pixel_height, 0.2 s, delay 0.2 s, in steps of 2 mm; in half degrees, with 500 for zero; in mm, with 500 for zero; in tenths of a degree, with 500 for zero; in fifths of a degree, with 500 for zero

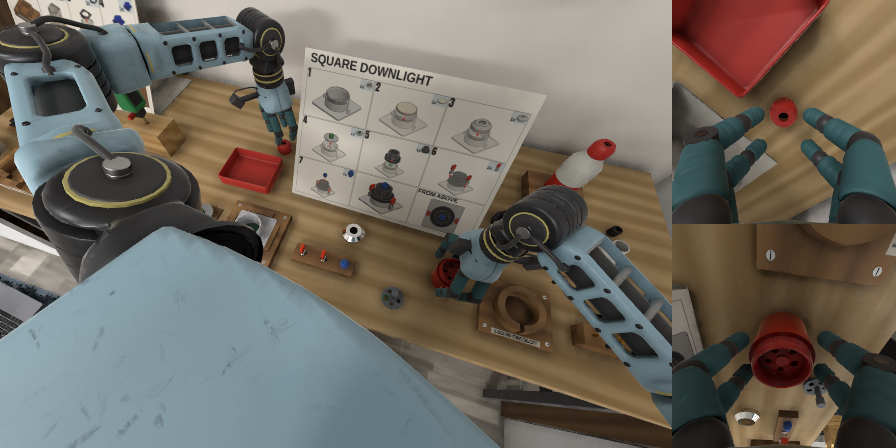R 218 512 181, -17 99 2, -17 -1 -99, 63, tips 18 -40 130, 19 39 130, -19 39 131, -19 -39 131. L -137 488 543, 0 100 0, -47 0 88, 35, tips 18 26 131, 19 -26 131, -19 -26 131, -19 26 131. Base. Head 43 60. Camera 1313, 0 87 49, 100 0 0

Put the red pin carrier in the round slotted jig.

R452269409495527481499t500501501i500500501m500500500r500500500 L280130412500500500499t500500500i500501500m500500500r500500500 B500500500 E500500
